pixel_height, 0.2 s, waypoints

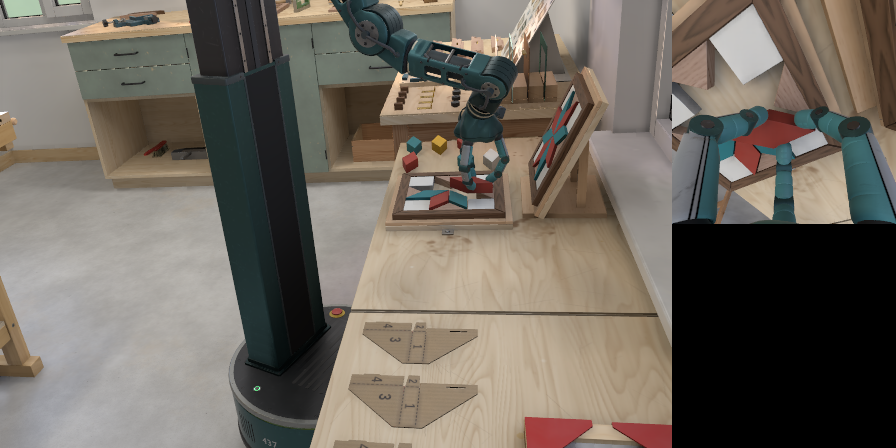R 248 567 1339, -1 100 0, 33 0 -94, 37, tips 0 -28 153, 19 11 150, -26 15 153. Base. Camera 635, -5 43 90, 99 11 0

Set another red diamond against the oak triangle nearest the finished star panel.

R478178066498500498486t500506498i500499500m509496497 B500500500
